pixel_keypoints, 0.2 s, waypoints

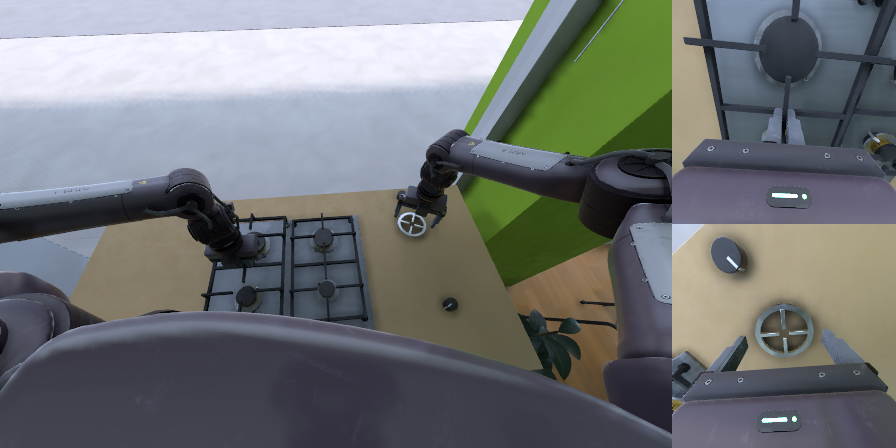R 256 -18 751, -1 52 85, 94 29 -17, 108. L -245 109 632, 0 52 85, 100 -7 4, 6. Base. Head 10 58. Camera 1533, 0 -52 -85

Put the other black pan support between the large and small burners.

R590456497558482497597499497 L393530505413559504407559505 B500500500 E500500
